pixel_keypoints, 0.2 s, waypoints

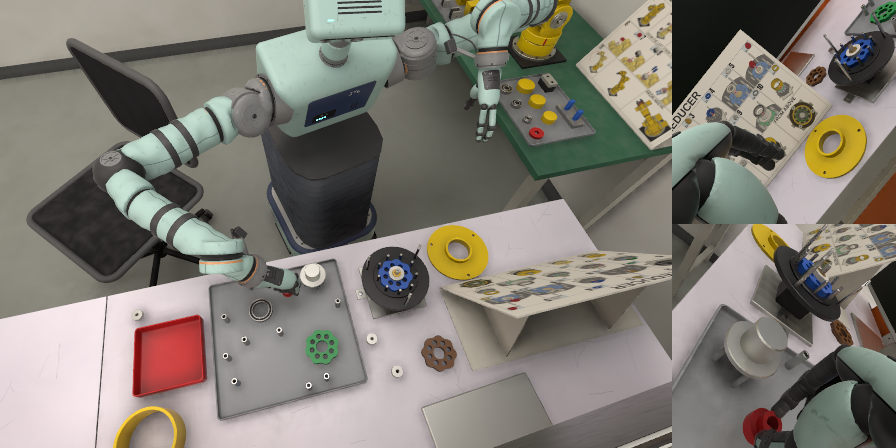R -110 146 813, -1 51 86, 99 11 -6, 5, tips 13 27 104, 13 52 105, 5 36 61. L 310 -230 820, -1 51 86, -12 -86 50, 81, tips 13 10 103, 18 -89 104, 3 -90 105. Base. Camera 832, 1 -50 -86

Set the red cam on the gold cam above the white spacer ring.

R478532413477569427484574423t502513496i502489496m500500496 L656278500
